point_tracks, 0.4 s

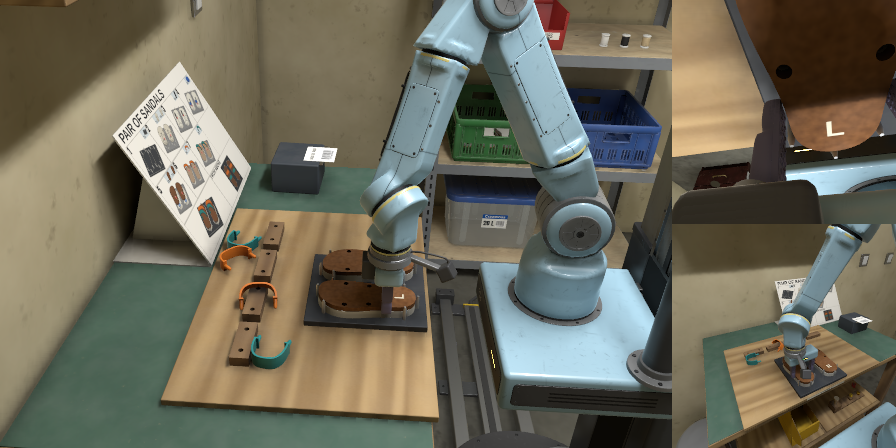R 83 132 1071, -2 86 51, 6 -51 86, 63. Camera 718, 2 -86 -52
0: (389.8, 241.9, 1.010)
1: (385.6, 319.6, 1.036)
2: (385.4, 288.5, 1.107)

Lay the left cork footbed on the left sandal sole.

0: (389.7, 242.4, 1.009)
1: (385.5, 321.9, 1.032)
2: (385.2, 287.2, 1.111)
